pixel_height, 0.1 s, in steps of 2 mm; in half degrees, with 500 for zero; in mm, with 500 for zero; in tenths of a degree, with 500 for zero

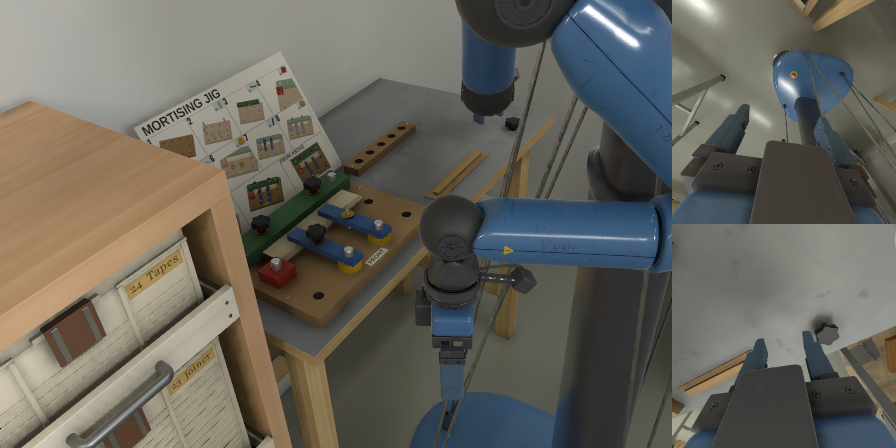R 294 736 1426, 0 100 -1, 85 1 53, 52. L 85 671 597, 0 100 0, 14 0 99, 94. Base. Camera 1596, -6 58 81, 99 11 0

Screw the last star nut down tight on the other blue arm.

R505110428501494499500 L451359462
